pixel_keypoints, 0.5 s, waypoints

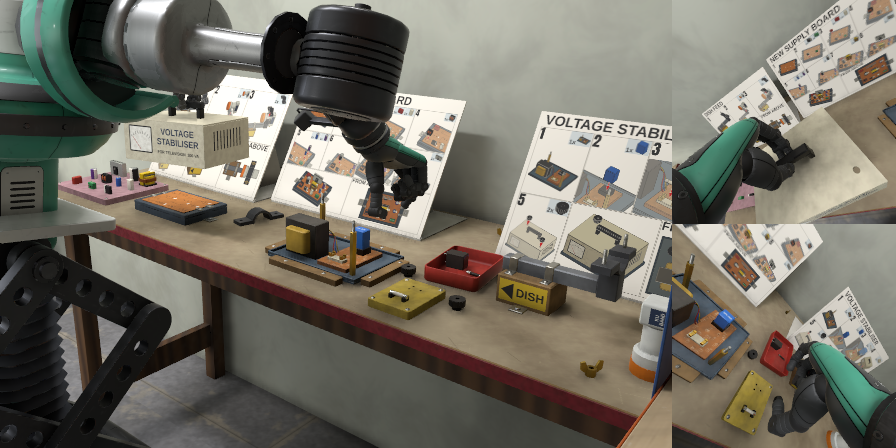R 95 -15 1092, 14 97 21, 64 -25 72, 29, tips 16 15 109, 16 76 108, 6 43 74, -10 41 66, -21 39 60. L -295 -240 1359, -1 95 31, -47 27 -84, 8, tips 15 -36 124, 24 -59 125, 8 -59 126, -9 -34 65, -21 -40 53. Base. Camera 1192, 1 -95 -32

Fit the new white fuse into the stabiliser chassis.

R552418480562535480572528466t501515498i502487500m500500500r500500500l500500500 L347222500346318502354316497t504469485i497516493m498515493r500500500l500500500
